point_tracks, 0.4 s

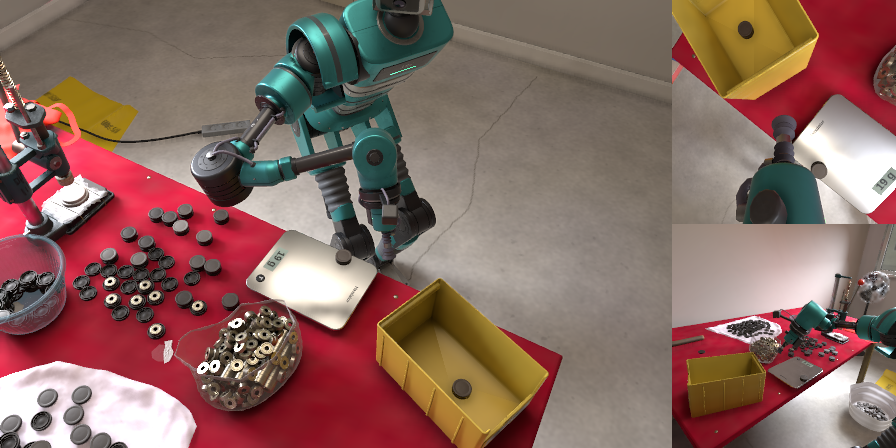R 91 57 967, 16 93 32, -94 24 -24, 40. Camera 935, 0 -65 -76
0: (378.9, 189.3, 0.929)
1: (404.2, 251.6, 0.974)
2: (372.1, 260.6, 0.960)

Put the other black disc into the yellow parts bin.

0: (355.4, 185.4, 0.969)
1: (373.6, 238.3, 1.042)
2: (342.8, 245.7, 1.029)
